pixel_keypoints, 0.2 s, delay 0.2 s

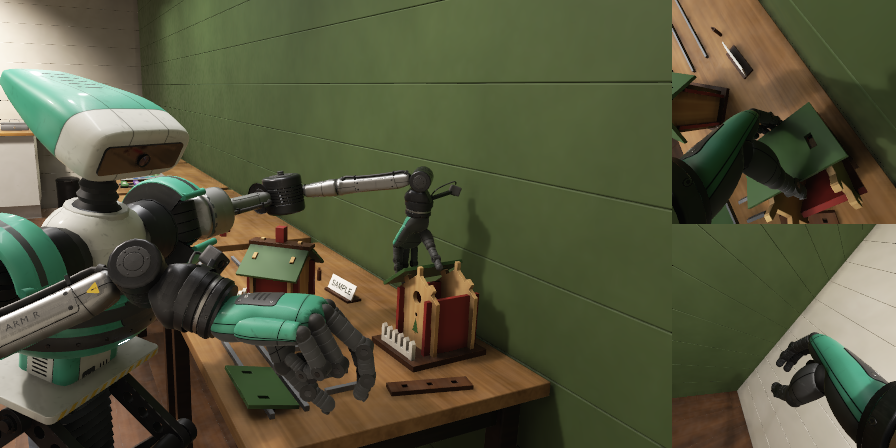R 5 161 553, 52 85 9, 83 -48 -28, 25, tips 15 27 125, 24 67 126, 7 67 125, -10 40 66, -21 39 59. L 211 114 1356, 22 94 -28, 40 -34 -85, 96, tips 15 10 124, 21 -105 124, 4 -103 125, -13 -103 122, -28 -99 105. Base. Camera 576, 2 -97 -23

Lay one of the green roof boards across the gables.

R439591500483761501526731499t500500500m500500500r500500500l500500499 L576503499600565502577582495t500492502i500504501m500503500r500502501l500500500 B500500500
